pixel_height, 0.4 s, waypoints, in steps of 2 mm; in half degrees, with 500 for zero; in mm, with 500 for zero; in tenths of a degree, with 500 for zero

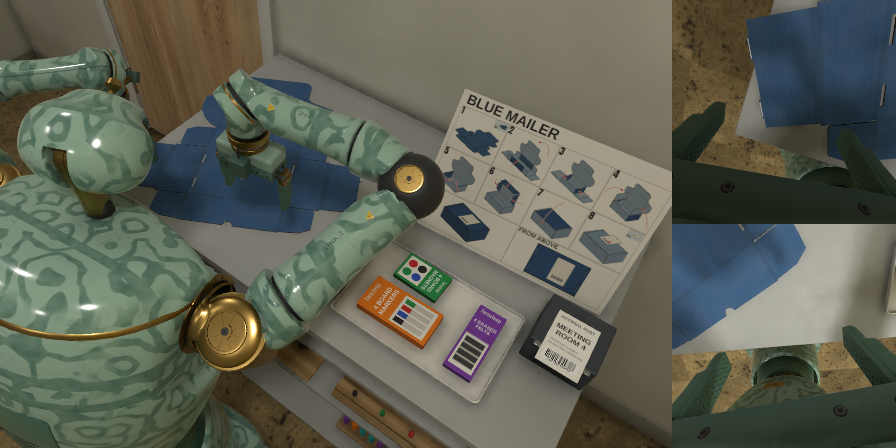R -130 734 635, 0 100 0, 88 0 -48, 110. L -440 839 847, 0 100 0, 88 0 -48, 110. Base. Camera 1701, 2 80 61, 100 -2 0

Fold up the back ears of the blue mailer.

R281199447500479501420 L148177418499472500431 B500500500
